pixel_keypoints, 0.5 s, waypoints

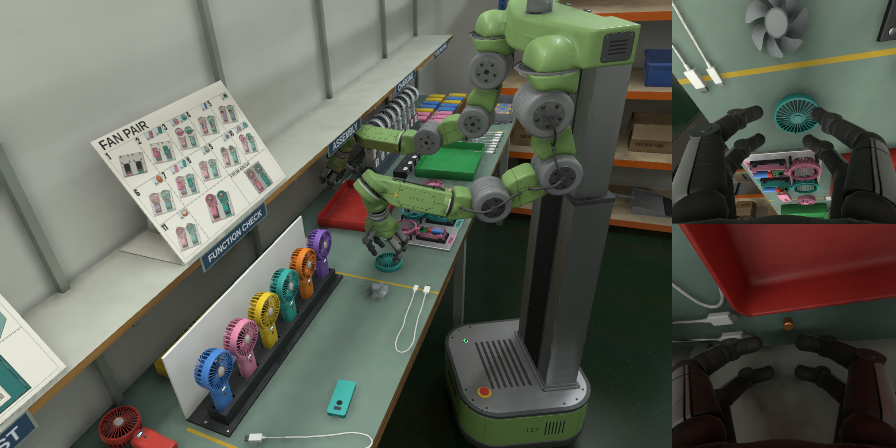R -26 -168 1998, -31 66 68, -49 50 -71, 31, tips 18 -28 131, 18 19 131, -18 19 131, -18 -19 131. L 154 80 1452, 24 70 67, -82 -22 53, 53, tips 18 38 146, 18 -31 146, -18 -31 146, -18 31 146. Base. Camera 913, -10 -85 -51

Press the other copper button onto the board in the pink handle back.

R501404500495435497489441502t500511500i500497500m500497500r500502500 L544496500539533502563545498t500498501i500496501m500496501r500504501 B500500500
